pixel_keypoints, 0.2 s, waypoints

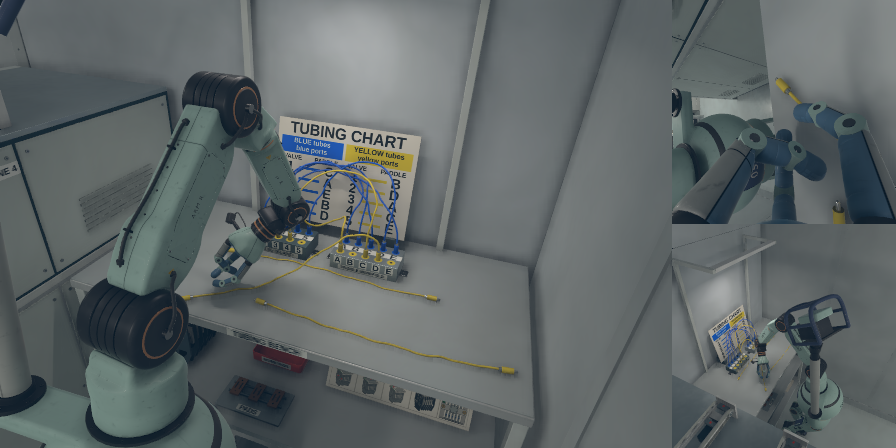R -295 124 1071, -74 66 9, 58 57 58, 29, tips 0 28 102, 17 10 147, -17 10 147. Base. Camera 712, 4 -87 -49

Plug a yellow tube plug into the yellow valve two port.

R410532504368574506380586502i500500500m500500500 B500500500
